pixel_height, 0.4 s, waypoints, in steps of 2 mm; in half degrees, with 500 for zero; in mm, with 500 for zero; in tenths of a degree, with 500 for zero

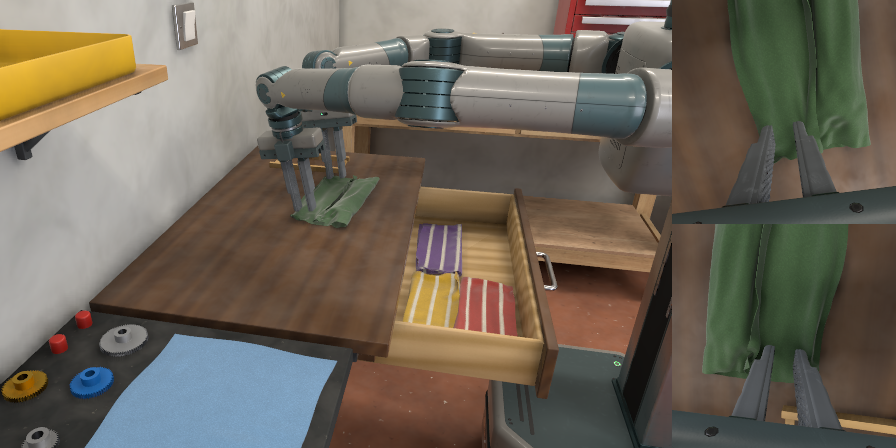R 3 495 1278, 14 98 -12, -94 17 31, 22. L -66 495 1088, 18 98 3, 93 -16 -32, 22. Base. Camera 1333, 0 45 89, 100 -1 0

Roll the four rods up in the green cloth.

R329164428502500511504 L297196429503499511504 B500500500
